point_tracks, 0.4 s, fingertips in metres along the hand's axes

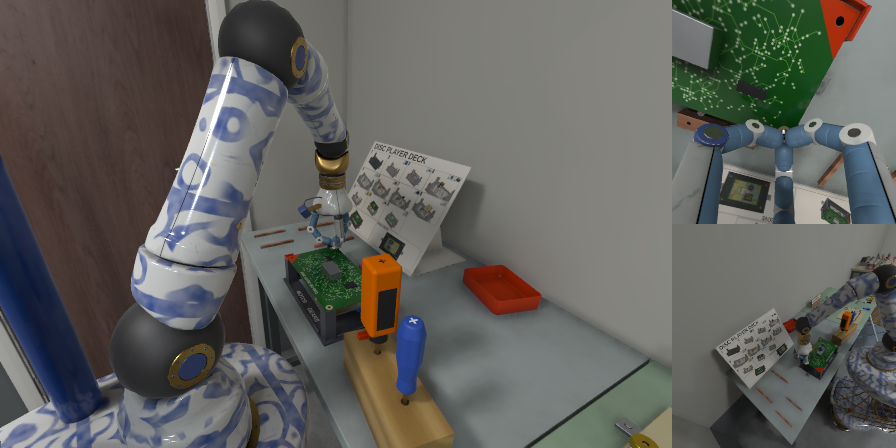R -7 51 779, 1 91 41, -33 -38 86, 4, tips 0 -10 131, 9 5 131, -8 5 131. Base. Camera 437, 0 -92 -40
0: (331.6, 197.3, 0.730)
1: (333.7, 246.1, 0.768)
2: (330.5, 241.8, 0.789)
3 thumb: (0.000, -0.010, 0.131)
4 index: (0.009, 0.005, 0.131)
5 middle: (-0.008, 0.005, 0.131)
base: (0.000, 0.000, 0.000)

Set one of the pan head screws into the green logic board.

0: (331.8, 199.9, 0.733)
1: (334.4, 249.3, 0.767)
2: (330.1, 243.4, 0.796)
3 thumb: (0.000, -0.014, 0.132)
4 index: (0.012, 0.007, 0.132)
5 middle: (-0.013, 0.007, 0.132)
